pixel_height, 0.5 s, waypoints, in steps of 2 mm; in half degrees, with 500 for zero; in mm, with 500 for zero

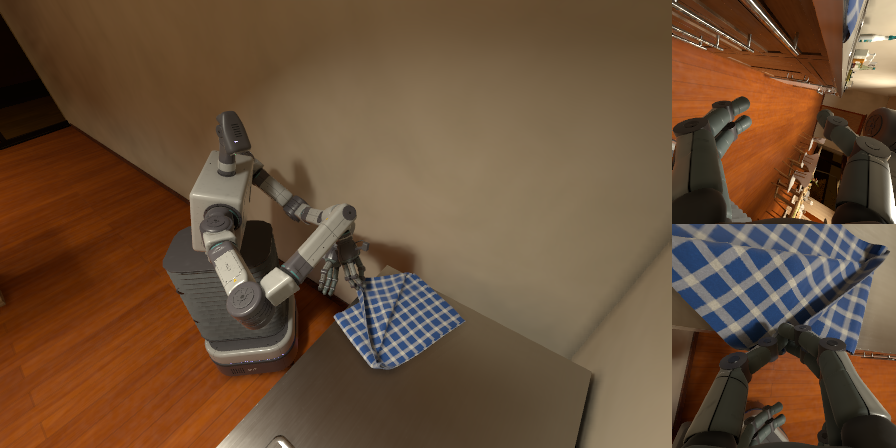R 35 804 669, 31 77 -55, -50 -36 -79, 0, tips 0 -4 146, 12 2 146, -12 9 148. L -88 862 701, -31 50 -81, -18 -87 -47, 74, tips 0 46 146, 12 -45 147, -12 -45 147. Camera 1747, -4 63 77, 100 6 0

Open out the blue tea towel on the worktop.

R359283470500500501501t500513493i500492496m500486494 L324288443500500500501t500500500i500500500m500500500
